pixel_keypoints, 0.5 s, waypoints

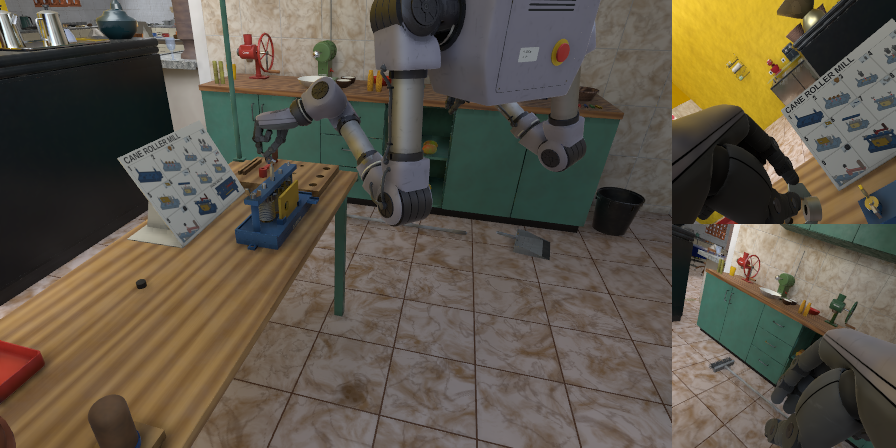R 401 -405 1427, -32 68 66, -6 -71 70, 14, tips 15 32 124, 22 61 125, 5 61 125, -11 40 66, -27 38 60. L -188 -187 1047, -39 80 45, 91 42 3, 0, tips 14 -35 124, 21 -55 125, 5 -44 63, -12 -42 56, -28 -39 52. Base. Camera 645, 1 -88 -48

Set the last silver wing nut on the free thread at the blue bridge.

R631278501614329501611322501t500500500i500500500r500500500l500500499 L441325502431392502424387502t504484494i499516493m500500500r500500500l500500500 B570430397
